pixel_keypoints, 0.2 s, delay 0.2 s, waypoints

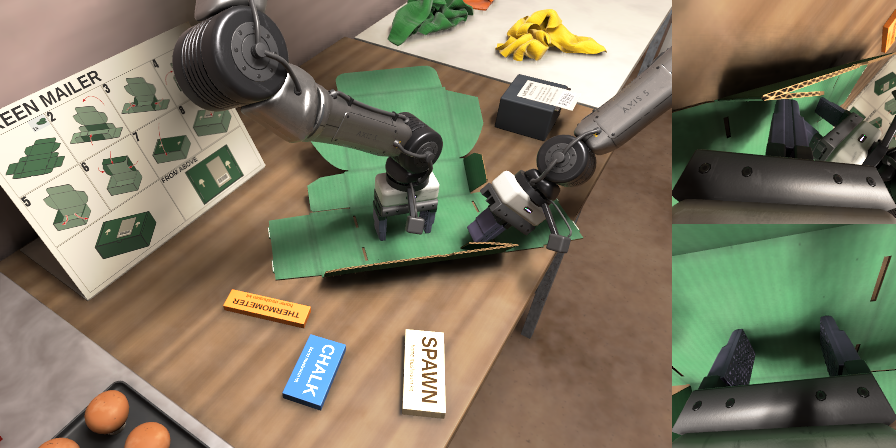R 117 2 959, 1 73 69, -98 16 -14, 71. L 235 14 904, -65 62 43, -74 -40 -54, 0. Base. Camera 1476, -1 -73 -69

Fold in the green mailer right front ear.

R570423504588498504541509505 L701440499637508498647516501 B500500500
